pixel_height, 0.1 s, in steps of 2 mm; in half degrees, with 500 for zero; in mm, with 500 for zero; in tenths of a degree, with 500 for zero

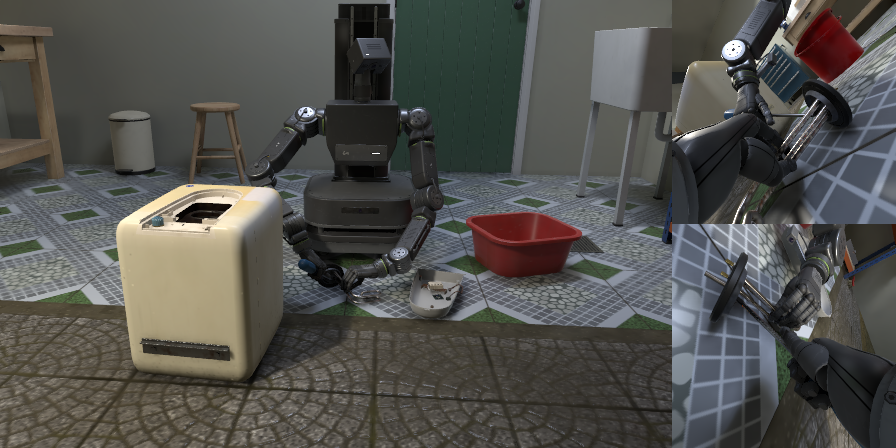R -71 717 1540, -19 94 -27, 98 16 -12, 0, tips 53 83 65, 19 39 48, 5 26 51, -8 22 49, -23 31 59. L 36 751 1592, -55 82 -15, 81 57 16, 0, tips 14 -33 103, 17 -49 105, 2 -42 104, -10 -41 102, -24 -47 92. Base. Camera 779, 0 31 95, 100 0 0

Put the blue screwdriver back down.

R311279040500498501500t501498501i500502499m499502498r499502495l500501497 L345289010500500501500t505462474i499526487m502511494r501505497l501503499 B500500500
